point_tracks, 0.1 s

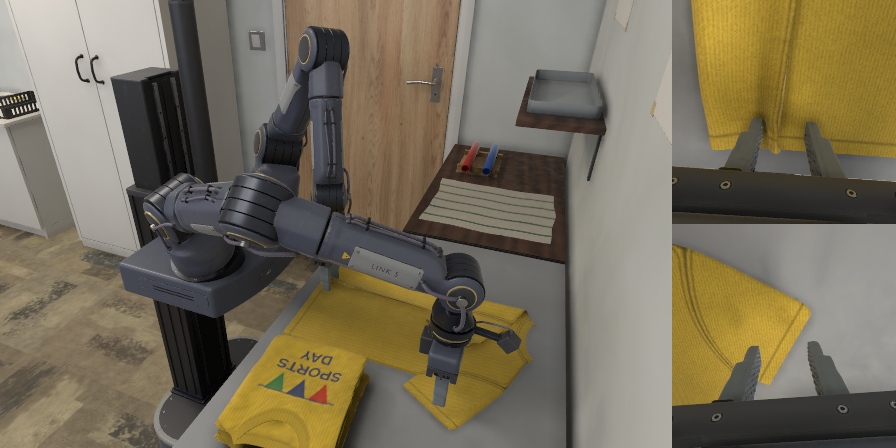R 183 278 800, 1 86 50, -39 47 -79, 45. L -13 136 1142, 1 88 48, -39 45 -80, 40. Base. Camera 693, -1 -88 -48
0: (450.0, 333.4, 0.739)
1: (445.8, 372.0, 0.826)
2: (437.9, 400.1, 0.774)
10: (328.8, 236.5, 1.084)
11: (324.5, 285.6, 1.118)
12: (334.3, 272.3, 1.166)
base: (0.000, 0.000, 0.000)

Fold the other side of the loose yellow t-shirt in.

0: (458.7, 341.4, 0.744)
1: (453.8, 380.0, 0.828)
2: (446.5, 408.2, 0.776)
10: (325.0, 240.7, 1.069)
11: (320.8, 290.3, 1.102)
12: (330.9, 276.7, 1.151)
